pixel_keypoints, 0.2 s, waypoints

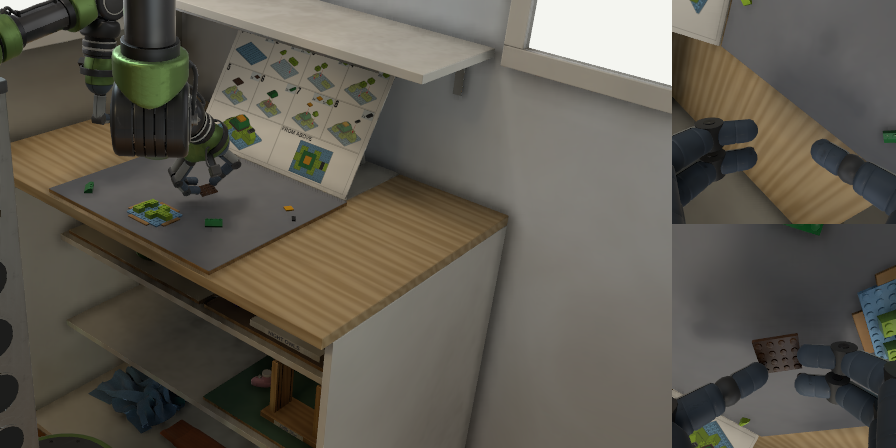R -250 -70 1687, -13 66 74, -90 24 -37, 19, tips 0 -20 129, 12 18 131, -12 14 130. L -421 -219 1730, 5 55 84, -24 82 -52, 38, tips 0 28 130, 12 -27 131, -12 -26 131. Base. Camera 779, 8 -88 -46

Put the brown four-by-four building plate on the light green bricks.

R338373486333449478323454477t500503499i500496498m500499500 L267266500278345501288315499t500500500i500500500m500500500
